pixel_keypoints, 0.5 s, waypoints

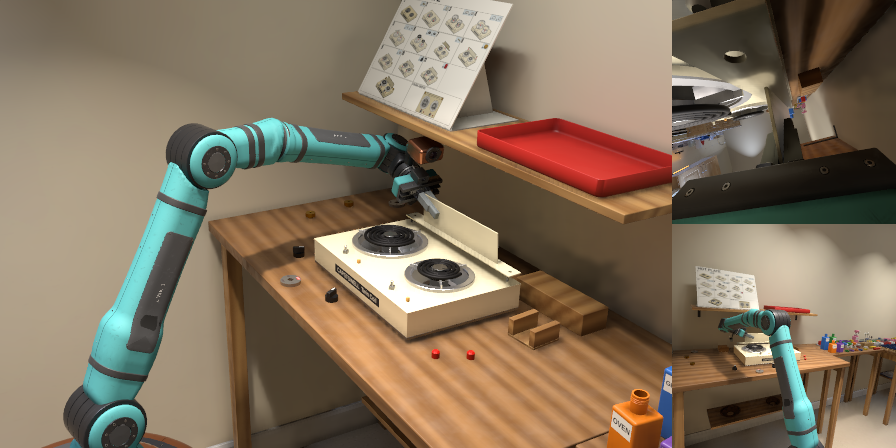R 237 -28 1897, 43 67 -61, 89 -23 39, 3. Base. Camera 826, -1 -93 -38

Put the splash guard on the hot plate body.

R573431506594479506600477505 B500500500
